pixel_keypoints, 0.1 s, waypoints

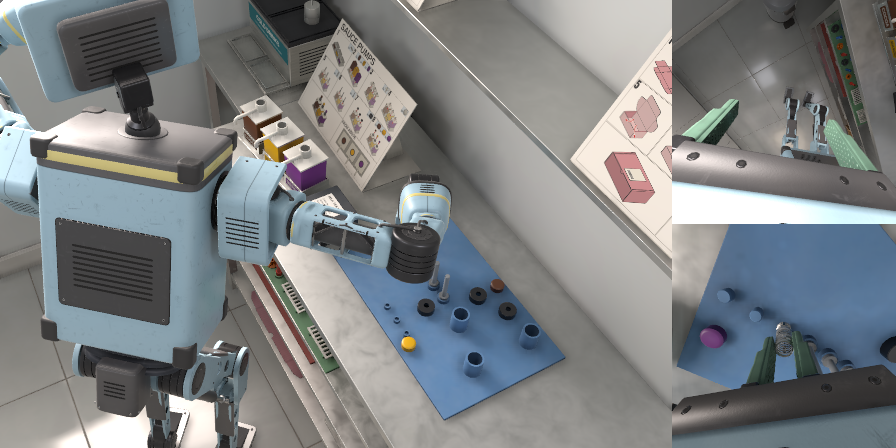R 202 55 1949, -1 66 75, 97 19 -16, 22. L -576 -360 1839, -1 65 76, 97 18 -14, 110. Base. Camera 1578, 1 -65 -76

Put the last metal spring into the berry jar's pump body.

R585459483576507483584509485 L247210500284279500234266500 B500500500
